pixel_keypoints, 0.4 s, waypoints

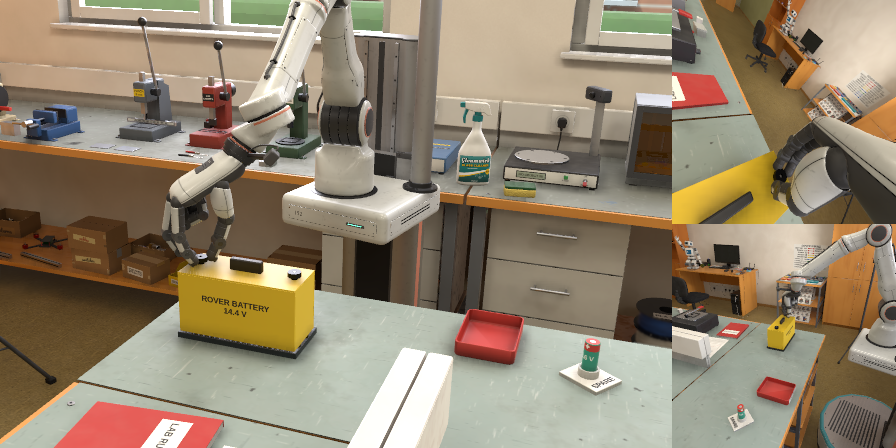R -253 55 1425, -1 94 34, -96 8 -27, 15, tips 21 48 176, 34 84 178, 8 86 177, -14 61 79, -31 59 73. Base. Camera 686, 2 -94 -33

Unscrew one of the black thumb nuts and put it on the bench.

R364450501371541500362543500t500499500i500499500m500500499r499500500l501500500 B500500500
